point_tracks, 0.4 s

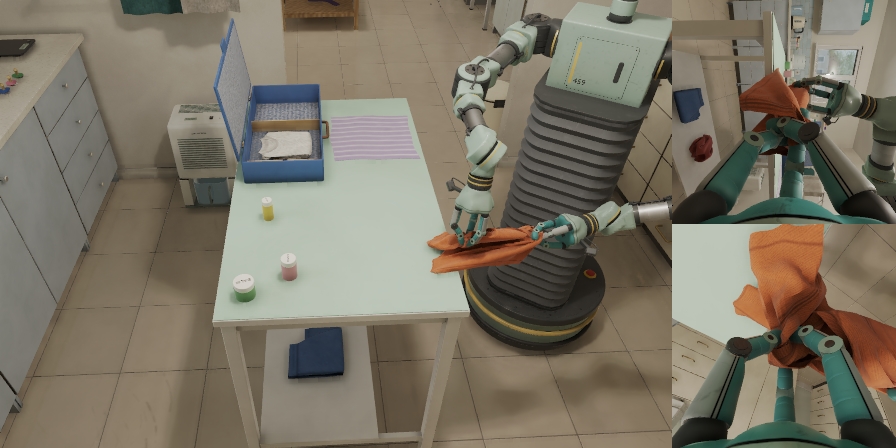R 336 40 1385, -9 89 46, 99 5 9, 3, tips 0 -8 147, 11 6 147, -6 6 147. L 518 45 1421, -95 25 -19, 10 -32 -94, 24, tips 0 -15 137, -23 -7 134, -3 20 140. Base. Camera 1855, -1 -75 -66
0: (475.2, 196.1, 1.330)
1: (461.1, 238.2, 1.384)
2: (469.9, 238.7, 1.386)
3: (0.000, -0.008, 0.147)
4: (0.011, 0.006, 0.147)
5: (-0.006, 0.006, 0.147)
10: (570.6, 228.4, 1.443)
11: (534.9, 237.5, 1.400)
12: (527.6, 242.4, 1.441)
13: (0.000, -0.015, 0.137)
14: (-0.023, -0.007, 0.134)
15: (-0.003, 0.020, 0.140)
base: (0.000, 0.000, 0.000)

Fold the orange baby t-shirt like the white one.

0: (475.4, 191.4, 1.323)
1: (453.5, 233.5, 1.375)
2: (477.8, 234.8, 1.381)
3: (0.000, 0.023, 0.124)
4: (-0.027, -0.016, 0.111)
5: (0.031, -0.017, 0.109)
10: (572.1, 228.1, 1.443)
11: (538.8, 235.5, 1.388)
12: (526.9, 243.3, 1.453)
13: (0.000, -0.025, 0.127)
14: (-0.030, 0.018, 0.115)
15: (0.034, 0.019, 0.111)
